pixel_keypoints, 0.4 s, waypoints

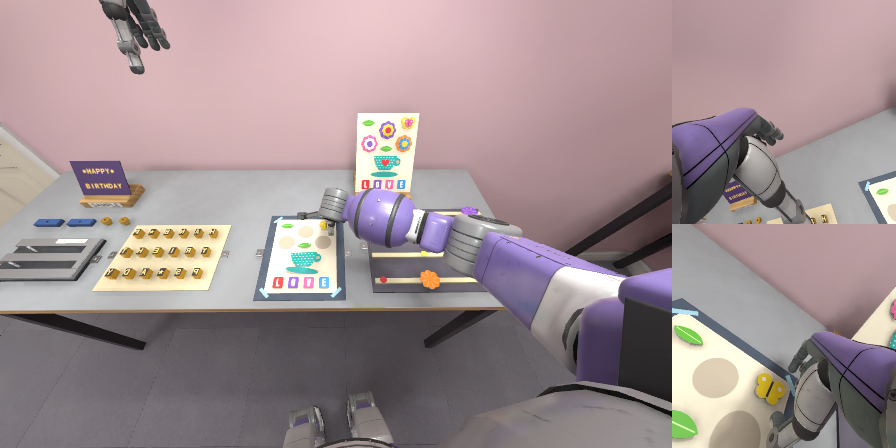R -20 -3 733, 0 62 79, -3 -79 62, 37, tips 15 12 111, 14 85 113, 7 43 73, -10 40 65. L -285 -263 341, 0 62 78, 20 77 -61, 96, tips 15 12 123, 21 -106 124, 4 -106 125, -13 -107 122. Base. Head -11 52. Camera 595, 0 -62 -78

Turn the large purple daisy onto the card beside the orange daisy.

R541479369537530388533510384t500500500i500497499m500500501r500500500 L243095502
